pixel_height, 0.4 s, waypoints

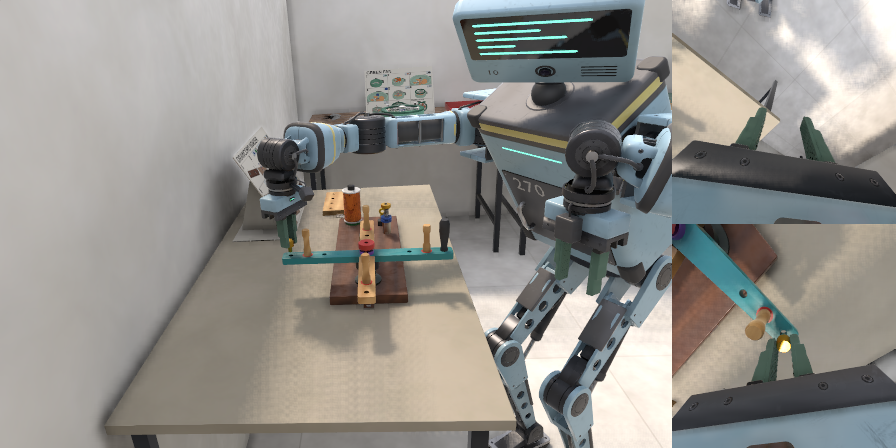R -146 479 1070, 0 100 0, -54 0 -84, 18. L 350 406 689, 0 100 -1, 45 -1 -89, 48. Base. Camera 617, -3 38 92, 100 7 0

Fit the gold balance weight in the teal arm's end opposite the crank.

R288243128500500500482 L576278211 B500500500
